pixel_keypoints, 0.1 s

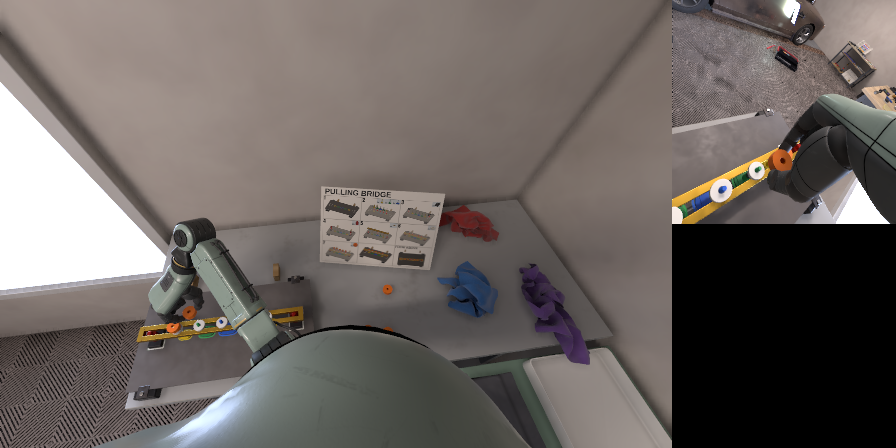R -404 240 761, -1 61 80, -74 53 -41, 15, tips 20 33 148, 21 79 150, 8 54 76, -14 52 67. Base. Head 10 53. Camera 948, 0 -61 -80

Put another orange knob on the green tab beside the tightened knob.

R333611518357634512350641519t501517495i503482495m500499501r500500500 B500500500 E499500
